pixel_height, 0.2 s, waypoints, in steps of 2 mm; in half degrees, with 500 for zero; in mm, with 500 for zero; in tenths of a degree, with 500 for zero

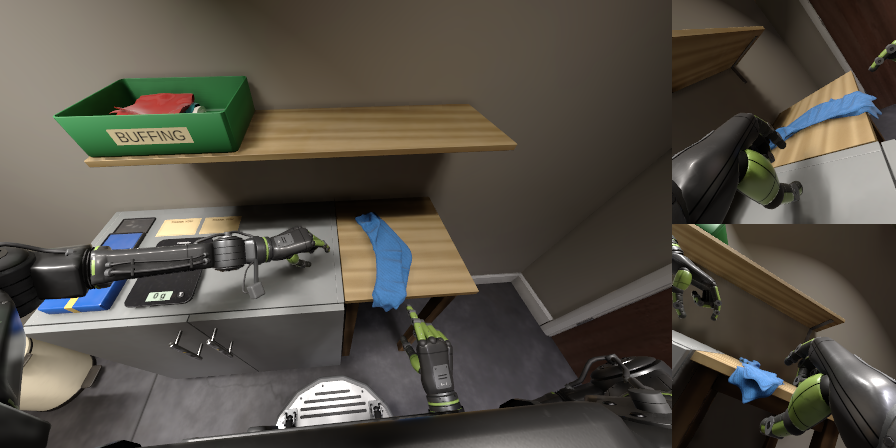R 173 572 180, -20 46 87, 5 -88 47, 55, tips 15 -1 124, 15 94 126, 6 44 74, -10 41 66, -21 39 60. L -52 511 339, 43 87 23, -78 49 -39, 32, tips 15 -14 124, 15 -79 126, 6 -43 74, -10 -40 66, -21 -39 59. Base. Camera 1382, 0 74 67, 100 0 0

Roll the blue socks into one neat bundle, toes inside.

R401325400503503499500t500500500i500499500m500500500r500500500l501500499 L316256435500500500501t500500500i500500500m499500500r500500500l500500500 B500500500
